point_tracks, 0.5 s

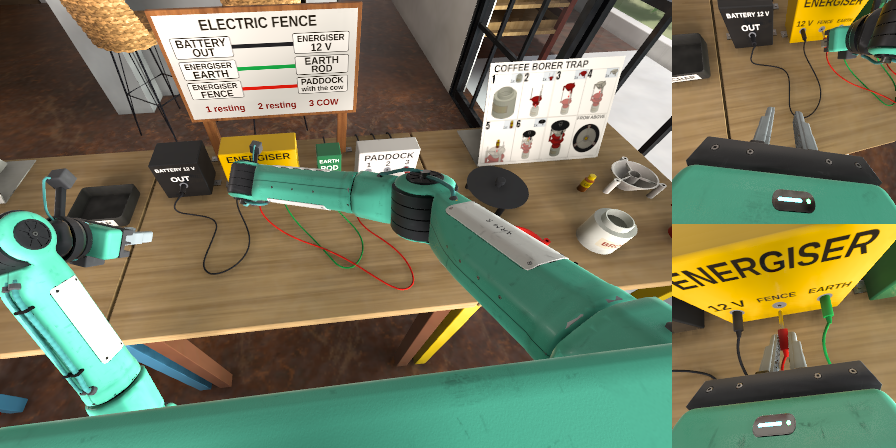R -206 -90 860, -7 1 100, 99 -9 7, 13. L -388 21 596, 15 -1 99, 97 19 -14, 29. Base. Camera 692, 0 -60 -80
0: (253.6, 185.5, 0.740)
1: (255.8, 191.6, 0.859)
2: (267.7, 190.6, 0.861)
10: (75.2, 237.6, 0.477)
11: (147.0, 236.3, 0.592)
12: (125.1, 231.4, 0.599)
base: (0.000, 0.000, 0.000)

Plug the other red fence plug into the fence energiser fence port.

0: (253.8, 179.1, 0.754)
1: (258.5, 185.8, 0.873)
2: (265.6, 185.2, 0.875)
10: (75.2, 237.5, 0.477)
11: (146.9, 236.3, 0.592)
12: (125.0, 231.4, 0.599)
